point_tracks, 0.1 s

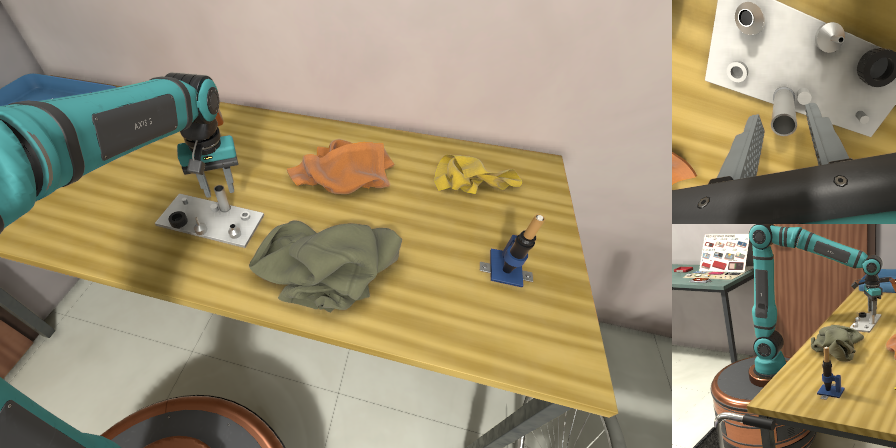R -267 -81 836, -1 66 75, -95 22 -20, 41. Base. Camera 653, 1 -66 -75
0: (204.3, 144.3, 0.746)
1: (231.7, 184.9, 0.842)
2: (204.2, 190.3, 0.830)
base: (0.000, 0.000, 0.000)

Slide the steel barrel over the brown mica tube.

0: (206.0, 149.8, 0.756)
1: (232.9, 189.2, 0.852)
2: (205.8, 194.6, 0.840)
